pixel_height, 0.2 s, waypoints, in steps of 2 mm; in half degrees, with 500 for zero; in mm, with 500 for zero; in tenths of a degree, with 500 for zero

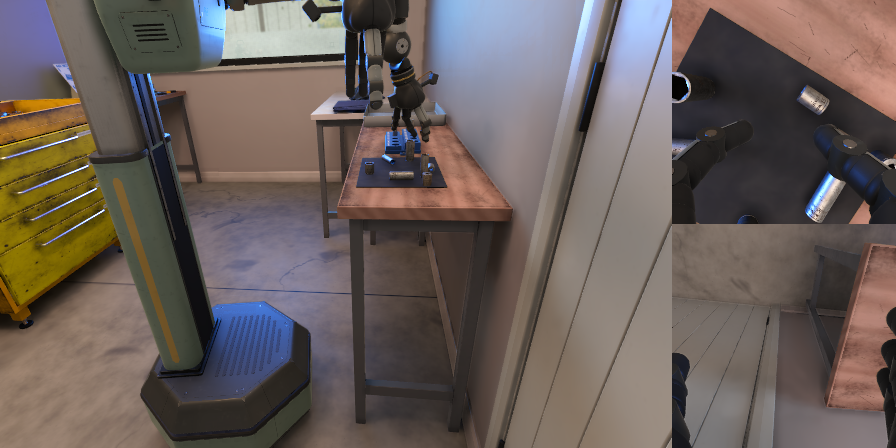R 49 65 604, 0 100 0, -5 0 100, 126, tips 0 -75 145, 23 74 147, 0 74 147, -23 74 147. L 218 221 988, 33 94 12, 33 1 -94, 40, tips 0 29 145, 23 -102 129, 0 -28 147, -23 -101 131. Base. Camera 1128, -2 44 90, 100 5 0

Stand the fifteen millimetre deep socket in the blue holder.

R368091531 L422139450500502500501t500501500i500500501m500500500r500497497 B500500500
